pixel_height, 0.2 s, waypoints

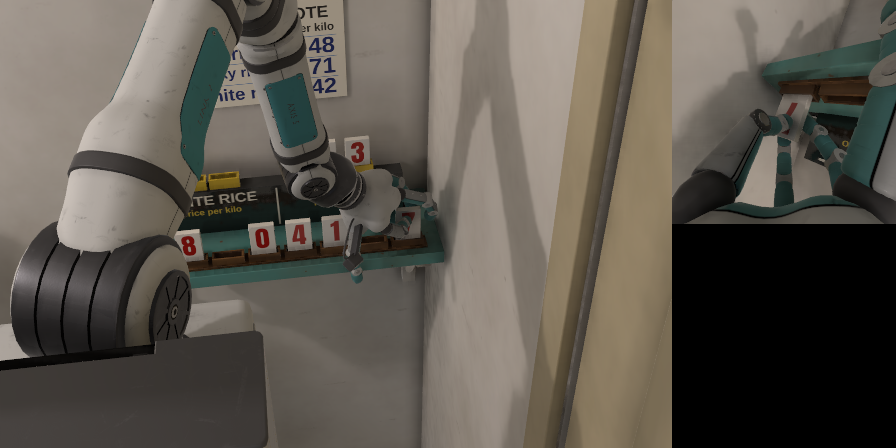R 71 844 1073, 57 72 40, -31 -26 91, 22, tips 0 3 141, 111 -36 130, 15 22 150, -16 22 151, -37 -12 146. Camera 898, -3 62 79, 100 5 0

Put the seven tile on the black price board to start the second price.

R406207082500500500486t500504497i500500500m496490496r503491496l500499500
